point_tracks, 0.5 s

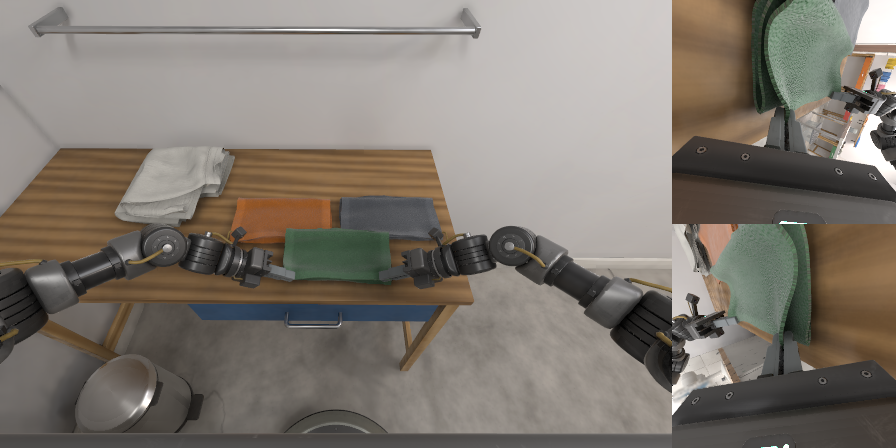R 121 127 746, -79 30 54, 62 40 68, 3. L -115 126 747, 79 31 53, 62 -39 -68, 3. Base. Head 0 52. Camera 1521, 0 -61 -79
0: (431.7, 263.8, 0.681)
1: (382.1, 273.7, 0.738)
2: (386.9, 276.4, 0.754)
10: (240.8, 263.0, 0.683)
11: (290.0, 273.5, 0.739)
12: (285.3, 276.1, 0.754)
base: (0.000, 0.000, 0.000)
head: (0.000, 0.909)

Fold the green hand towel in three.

0: (432.7, 262.8, 0.679)
1: (380.9, 272.0, 0.729)
2: (389.6, 276.9, 0.758)
10: (239.9, 261.2, 0.681)
11: (291.3, 271.2, 0.730)
12: (282.5, 275.9, 0.759)
